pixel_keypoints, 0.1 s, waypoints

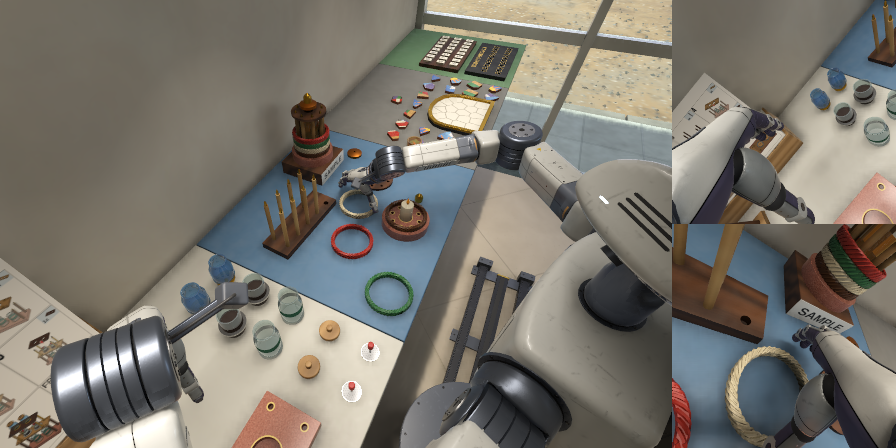R 70 -79 1101, 3 67 74, -63 -56 54, 96, tips 15 -32 111, 21 125 112, 4 125 113, -13 126 109, -30 121 88. L -216 182 468, 3 67 74, 68 53 -51, 96, tips 15 12 123, 21 -106 124, 4 -106 125, -13 -107 122, -28 -104 102. Base. Camera 792, -3 -67 -74

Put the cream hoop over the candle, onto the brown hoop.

R522420505t500510507i500486509m500488509r500488509l502489510 L298637500 B500499500
